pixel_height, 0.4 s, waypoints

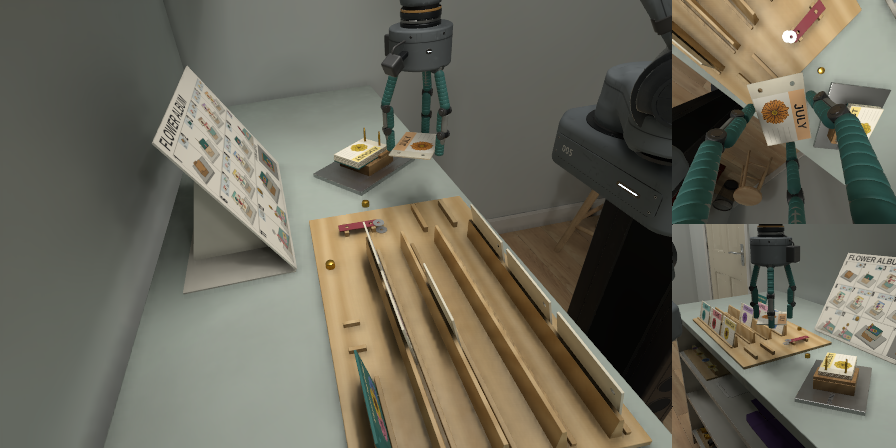R 123 325 705, 0 100 0, -100 0 -10, 87. Camera 461, -5 58 82, 100 9 0

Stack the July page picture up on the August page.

R398133136500422501489
